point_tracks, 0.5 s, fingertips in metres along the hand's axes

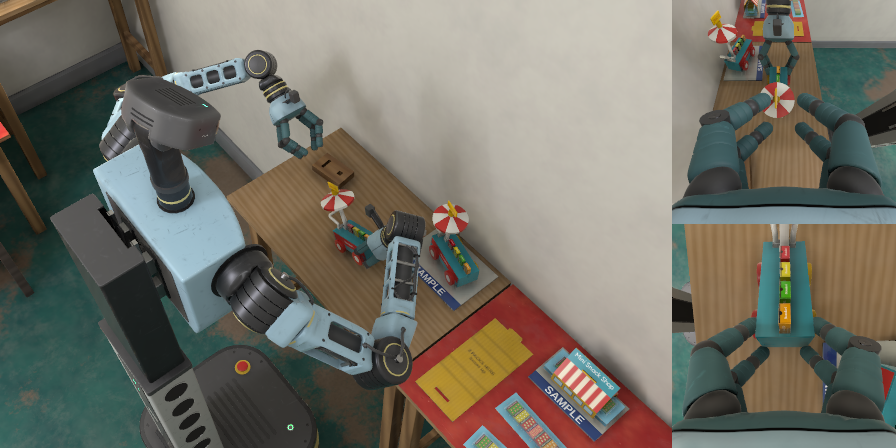R 91 62 1798, -25 24 94, 79 -50 34, 49, tips 19 -31 130, 19 34 131, -19 27 131, -19 -25 130. L -65 -179 1769, 50 86 8, -80 49 -35, 26, tips 19 21 131, 19 -21 131, -19 -21 131, -19 21 131. Base. Camera 1578, -2 -58 -81
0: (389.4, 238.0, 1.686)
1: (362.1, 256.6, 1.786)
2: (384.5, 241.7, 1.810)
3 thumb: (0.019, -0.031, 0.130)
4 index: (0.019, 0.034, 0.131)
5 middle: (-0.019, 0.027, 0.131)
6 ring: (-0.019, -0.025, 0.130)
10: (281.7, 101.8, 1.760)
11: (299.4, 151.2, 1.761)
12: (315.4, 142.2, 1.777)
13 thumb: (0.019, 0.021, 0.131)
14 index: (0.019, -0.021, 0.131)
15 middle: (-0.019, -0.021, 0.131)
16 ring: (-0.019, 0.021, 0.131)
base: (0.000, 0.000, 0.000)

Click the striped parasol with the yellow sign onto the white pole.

0: (391.5, 242.0, 1.688)
1: (365.2, 256.7, 1.792)
2: (382.7, 245.0, 1.810)
3 thumb: (0.019, 0.000, 0.119)
4 index: (0.020, -0.013, 0.109)
5 middle: (-0.018, -0.013, 0.109)
6 ring: (-0.018, 0.014, 0.108)
10: (281.0, 101.1, 1.760)
11: (298.5, 150.5, 1.761)
12: (314.5, 141.6, 1.777)
13 thumb: (0.019, 0.022, 0.131)
14 index: (0.019, -0.022, 0.131)
base: (0.000, 0.000, -0.001)
